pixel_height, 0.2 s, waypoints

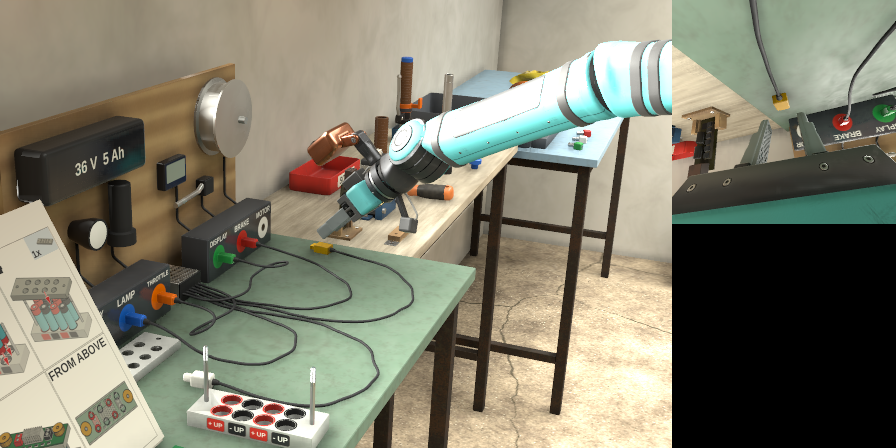R 9 538 1542, -63 71 32, -46 0 -89, 37. Camera 587, 1 33 95, 100 -3 0

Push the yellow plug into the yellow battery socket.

R328237028
